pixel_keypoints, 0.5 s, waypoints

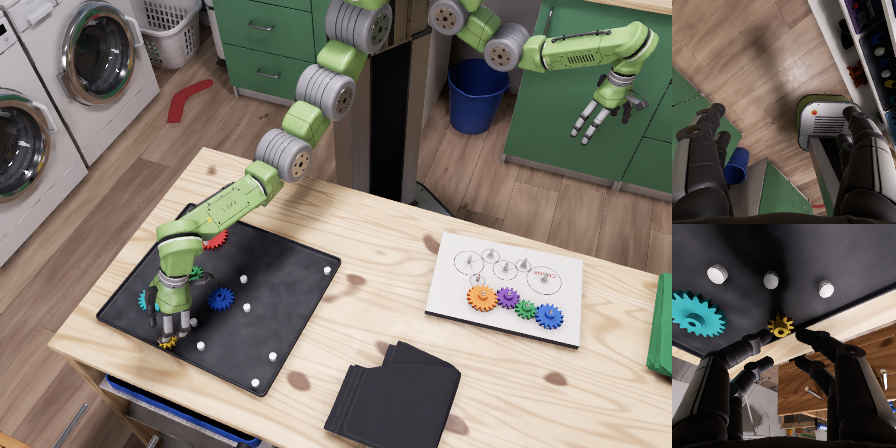R -364 220 1228, -28 75 60, 55 64 -54, 26, tips 19 -21 147, 18 21 147, -18 21 147, -18 -21 147. L 696 -258 1517, 4 62 78, -85 43 -30, 126, tips 18 74 147, 18 -74 147, -18 -74 147, -18 74 147. Base. Camera 1148, -4 -62 -78

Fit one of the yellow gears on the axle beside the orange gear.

R326609513318656509325676513t500502500i500499500m500499500r500502500 L776298500741369500781337500 B500500500
